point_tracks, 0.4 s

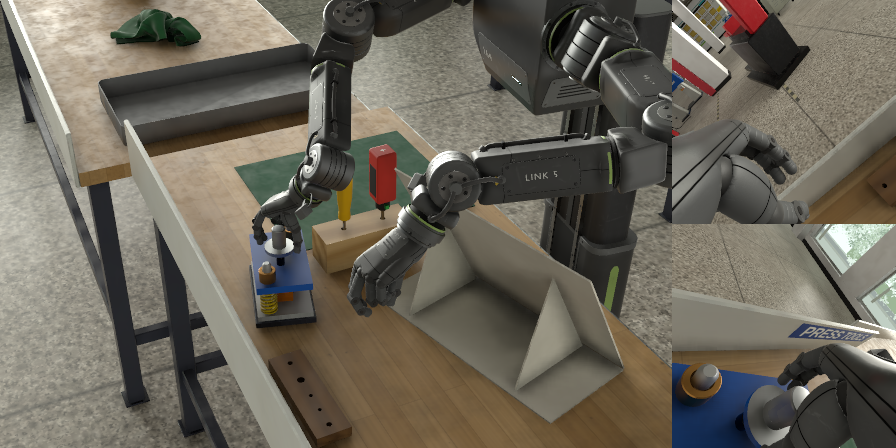R -103 33 1684, 1 83 56, -89 -25 38, 59, tips 13 3 105, 20 75 105, 6 75 105, -8 34 55, -18 33 50. L 56 106 1262, 1 83 56, 92 -23 33, 24, tips 13 -21 105, 20 -58 106, 5 -58 105, -9 -34 55, -19 -34 49. Base. Camera 1093, -1 -83 -56
0: (275.1, 185.0, 1.617)
1: (297.3, 247.0, 1.670)
2: (259.3, 235.9, 1.699)
3: (0.013, 0.003, 0.105)
4: (0.020, 0.075, 0.105)
5: (0.006, 0.075, 0.105)
6: (-0.008, 0.034, 0.055)
7: (-0.018, 0.033, 0.050)
10: (378.4, 228.2, 1.194)
11: (391.2, 296.9, 1.269)
12: (361.9, 305.3, 1.255)
13: (0.013, -0.021, 0.105)
14: (0.020, -0.058, 0.106)
15: (0.005, -0.058, 0.105)
16: (-0.009, -0.034, 0.055)
17: (-0.019, -0.034, 0.049)
base: (0.000, 0.000, 0.000)

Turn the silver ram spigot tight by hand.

0: (275.2, 187.7, 1.621)
1: (298.6, 240.3, 1.697)
2: (257.9, 247.4, 1.680)
3: (0.013, 0.005, 0.105)
4: (0.020, 0.073, 0.105)
5: (0.006, 0.074, 0.105)
6: (-0.009, 0.034, 0.055)
7: (-0.018, 0.032, 0.050)
10: (378.3, 227.6, 1.195)
11: (391.1, 296.4, 1.269)
12: (361.7, 304.7, 1.255)
13: (0.012, -0.021, 0.105)
17: (-0.018, -0.034, 0.048)
